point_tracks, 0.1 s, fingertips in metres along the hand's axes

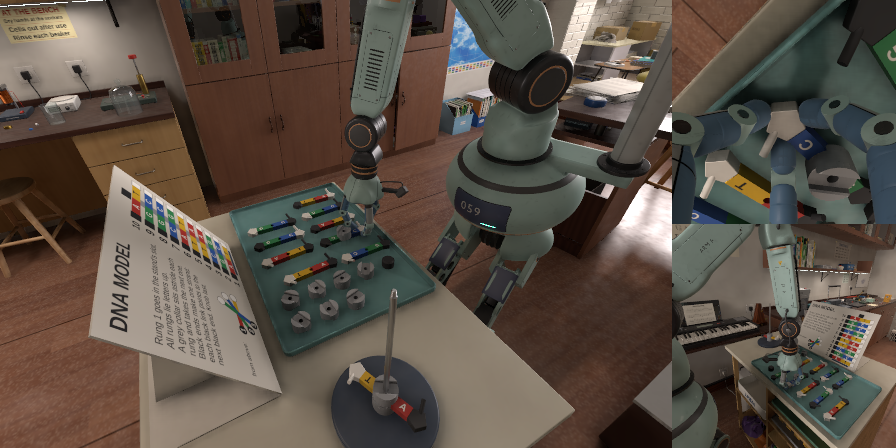R 66 7 823, 1 81 58, -71 42 -57, 21, tips 0 -18 146, 17 10 147, -16 9 146. Base. Camera 520, -5 -80 -60
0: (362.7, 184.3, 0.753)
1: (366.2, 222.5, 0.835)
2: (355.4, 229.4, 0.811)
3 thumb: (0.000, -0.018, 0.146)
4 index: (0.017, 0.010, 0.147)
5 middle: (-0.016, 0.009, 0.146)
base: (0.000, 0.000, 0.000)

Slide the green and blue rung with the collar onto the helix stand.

0: (362.7, 183.2, 0.752)
1: (364.0, 223.0, 0.828)
2: (357.7, 227.0, 0.814)
3 thumb: (0.000, -0.010, 0.143)
4 index: (0.006, 0.003, 0.141)
5 middle: (-0.005, 0.003, 0.141)
